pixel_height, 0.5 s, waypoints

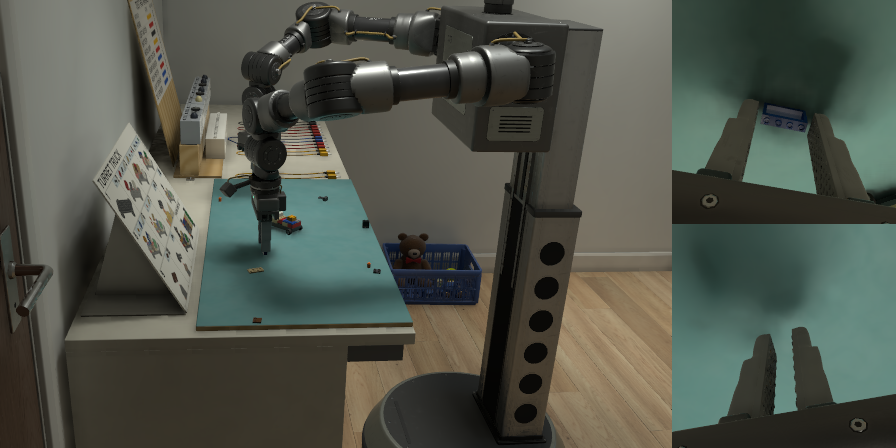R -181 599 1875, 0 100 0, 76 0 65, 14. L -131 632 1489, 0 100 0, -22 0 98, 38. Base. Camera 668, 2 36 93, 100 -4 0

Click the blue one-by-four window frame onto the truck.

R258174069 L264239040500501500462 B500500500
